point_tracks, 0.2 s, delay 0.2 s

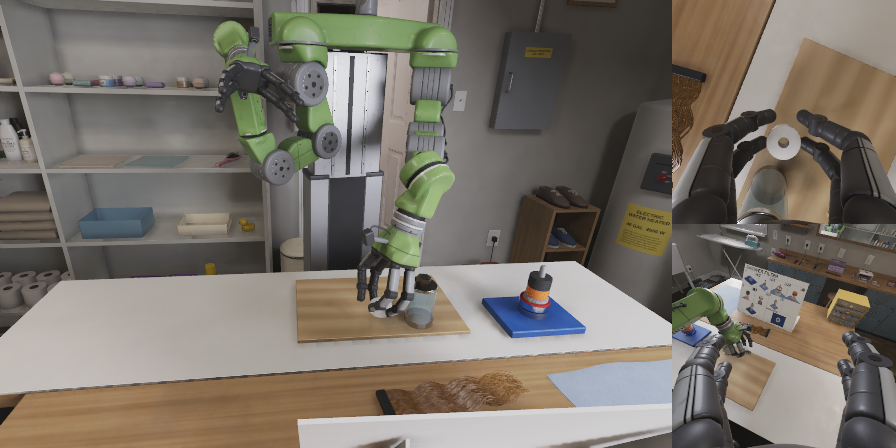R -144 -229 704, 36 73 -58, -86 2 -51, 126, tips 18 -74 147, 18 74 147, -18 74 147, -18 -74 147. L 75 149 703, -34 92 19, -47 -34 81, 21, tips 18 21 145, 18 -16 144, -18 -27 146, -18 26 147. Base. Camera 468, 3 -93 -38
0: (245.8, 71.7, 0.773)
1: (294.6, 108.4, 0.741)
2: (220.5, 97.0, 0.667)
3: (0.018, -0.074, 0.147)
4: (0.018, 0.074, 0.147)
5: (-0.018, 0.074, 0.147)
6: (-0.018, -0.074, 0.147)
10: (397.9, 243.7, 0.680)
11: (368.4, 295.5, 0.720)
12: (380.5, 306.8, 0.686)
13: (0.018, 0.021, 0.145)
14: (0.018, -0.016, 0.144)
15: (-0.018, -0.027, 0.146)
16: (-0.018, 0.026, 0.147)
base: (0.000, 0.000, 0.000)

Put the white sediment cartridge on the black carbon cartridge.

0: (245.8, 71.7, 0.774)
1: (294.5, 108.3, 0.742)
2: (220.5, 96.9, 0.667)
10: (424.7, 201.6, 0.652)
11: (391.1, 258.5, 0.690)
12: (413.3, 270.4, 0.650)
13: (0.018, 0.026, 0.146)
14: (0.018, -0.025, 0.146)
15: (-0.018, -0.025, 0.146)
16: (-0.018, 0.025, 0.147)
